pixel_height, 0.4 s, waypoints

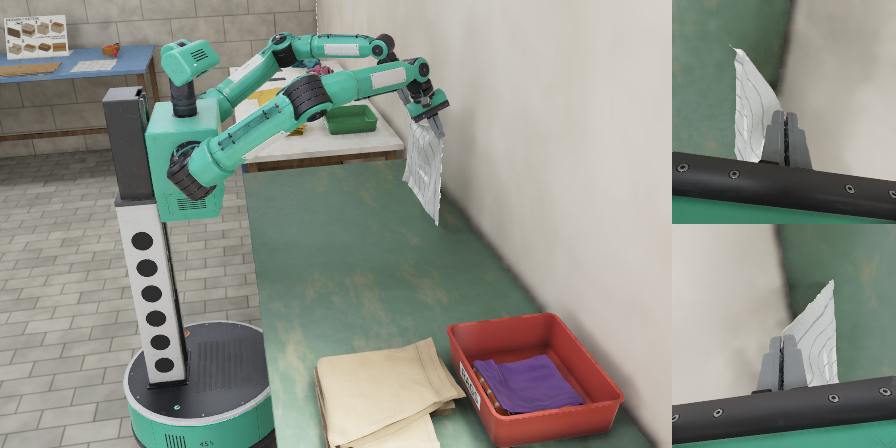R 288 623 1825, 40 91 6, -90 41 -16, 2. L 227 627 2179, 41 91 -6, 90 -40 15, 2. Base. Camera 968, -1 45 89, 100 3 0

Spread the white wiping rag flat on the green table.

R442142316500500498498 L411112301500500498498 B500500500
